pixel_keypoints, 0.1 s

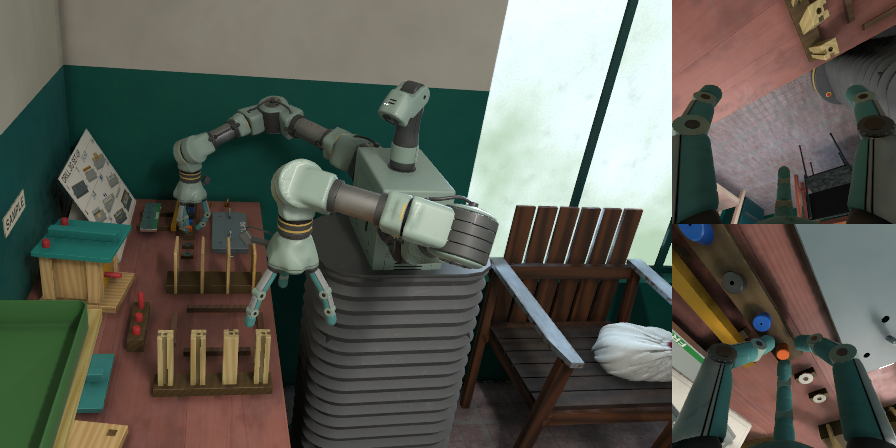R -436 5 1954, -10 89 45, 63 40 -67, 27, tips 0 -21 147, 19 11 147, -19 11 147. L -86 147 1175, -10 89 44, -18 -45 87, 142, tips 0 82 147, 71 -41 147, -71 -41 147. Base. Camera 946, 10 -89 -44

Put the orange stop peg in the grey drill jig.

R354446500352497498357505502t500503499i496497498m504497498 L456533500447584500457660500 B500500500
